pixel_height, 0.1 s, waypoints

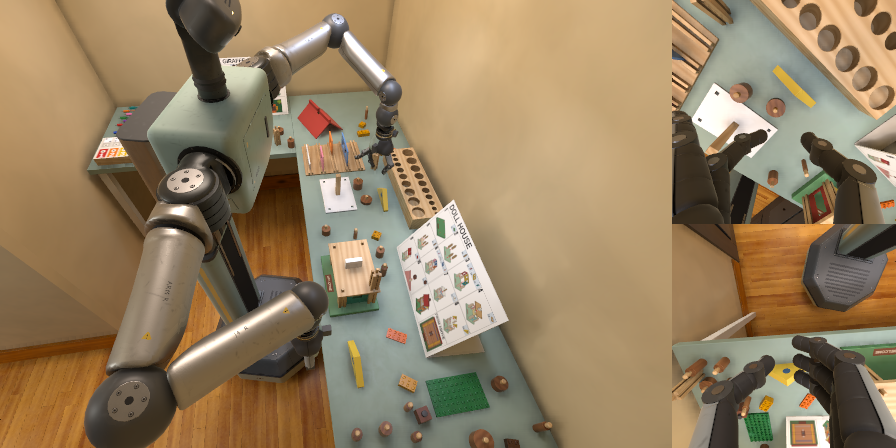R -53 845 266, 0 100 0, -16 0 99, 20, tips 0 -20 145, 23 18 146, 0 18 147, -23 18 146. L 187 841 975, 0 100 0, 71 0 -70, 37, tips 0 29 144, 23 -101 131, 0 -27 146, -23 -98 133. Base. Camera 1035, 2 78 63, 100 -2 0

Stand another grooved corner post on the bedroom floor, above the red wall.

R308349190500499500501t500499499i500500500m500501500r500499500 L378158184500491500501t500500500i500498498m500499500r500495495 B500500500
